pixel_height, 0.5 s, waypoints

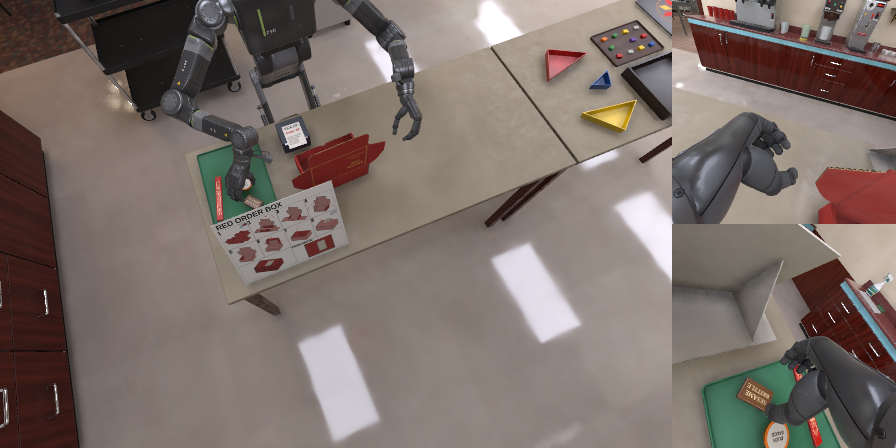R -372 1179 579, 1 100 0, -49 0 -87, 61, tips 15 9 125, 21 85 125, 4 85 125, -12 85 121, -28 87 109. L 202 1103 763, -42 71 -57, -80 0 59, 28, tips 15 -25 124, 21 -68 125, 4 -68 125, -12 -68 121, -28 -71 109. Base. Camera 1309, -3 94 35, 100 3 0

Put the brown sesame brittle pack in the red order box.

R253201019500499501499t500500500i500500500m500500500r500500500l500501500 L400133206500500500499t500500500i500501500m500500500r500500500l500501500 B500500500
